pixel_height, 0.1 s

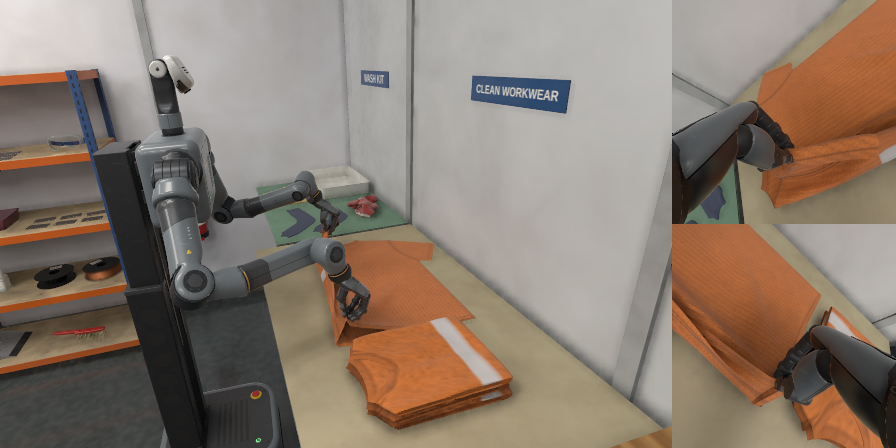R -2 698 1012, -24 97 -7, 93 25 26, 0, tips 15 35 122, 23 44 123, 6 46 124, -13 47 121. L -69 645 1505, -14 99 -4, -95 -14 -26, 0, tips 15 -39 124, 24 -52 125, 6 -52 125, -13 -48 121. Base. Camera 791, -2 38 92, 100 6 0

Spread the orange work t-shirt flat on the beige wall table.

R349310098500500499500t506532483i499482489m500490494r500501500 L327230146t508458476i498525488m500513493r500500500 B500500500
